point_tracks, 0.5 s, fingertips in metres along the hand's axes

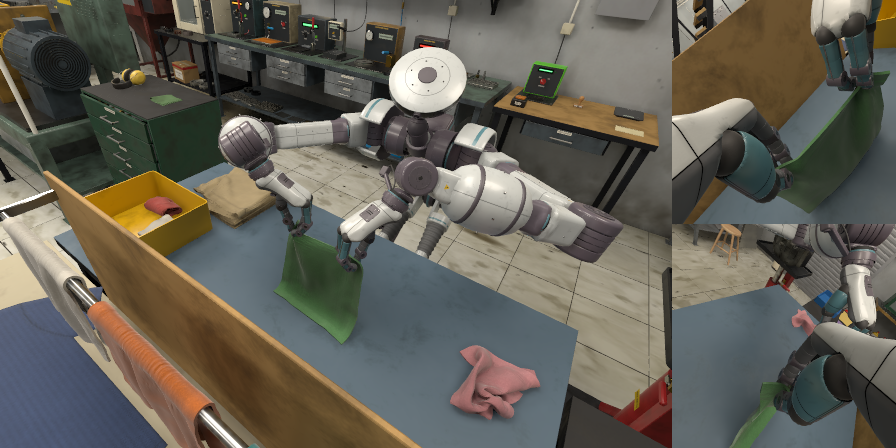R -113 7 937, -6 80 60, 94 24 -23, 0, tips 23 52 152, 30 70 155, 6 68 153. L 43 89 853, -10 81 58, 85 -23 47, 0, tips 21 -50 152, 30 -69 154, 7 -67 153. Base. Camera 825, 5 -79 -61
0: (292.1, 187.2, 0.865)
1: (289.3, 224.7, 0.939)
2: (296.1, 226.6, 0.934)
3 thumb: (0.023, 0.052, 0.152)
4 index: (0.030, 0.070, 0.155)
5 middle: (0.006, 0.068, 0.153)
10: (359.3, 219.5, 0.783)
11: (355.8, 258.3, 0.858)
12: (349.1, 260.6, 0.849)
13 thumb: (0.021, -0.050, 0.152)
14 index: (0.030, -0.069, 0.154)
15 middle: (0.007, -0.067, 0.153)
base: (0.000, 0.000, 0.000)

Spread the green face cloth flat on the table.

0: (305.0, 197.1, 0.930)
1: (302.0, 231.2, 1.005)
2: (308.4, 232.9, 1.001)
3 thumb: (0.025, 0.074, 0.142)
4 index: (0.029, 0.050, 0.147)
5 middle: (0.006, 0.061, 0.150)
10: (370.3, 228.0, 0.850)
11: (366.1, 263.4, 0.924)
12: (359.8, 265.5, 0.915)
13 thumb: (0.025, -0.074, 0.142)
14 index: (0.029, -0.051, 0.147)
15 middle: (0.006, -0.062, 0.150)
